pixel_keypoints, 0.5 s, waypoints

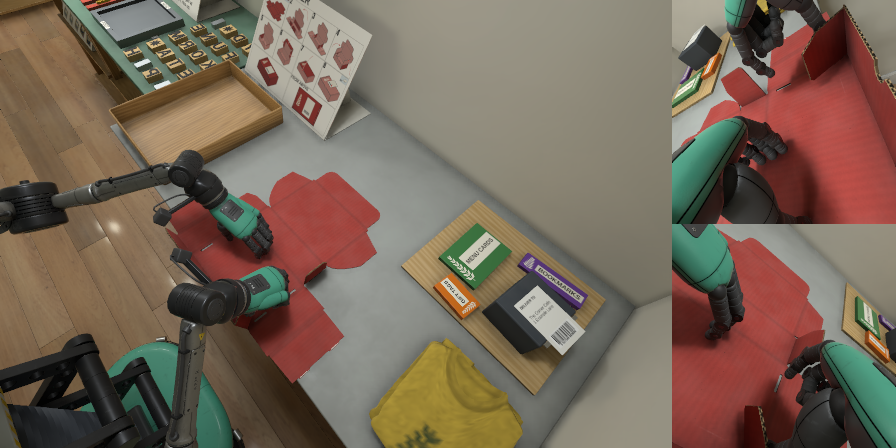R -141 150 704, -5 52 85, 75 -54 38, 47, tips 11 5 123, 15 89 124, 6 44 75, -10 40 66, -22 39 60. L -213 50 801, -4 52 85, -87 -43 23, 71, tips 15 -3 124, 20 -88 125, 4 -89 125, -12 -90 122, -28 -92 108. Base. Camera 734, 4 -52 -85

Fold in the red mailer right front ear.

R405566508400618505430585508t504500500i500500500m500500500l500500500 L398495520395523516423547519t500497500i501500501m500500500r500500500l501500500 B500500500
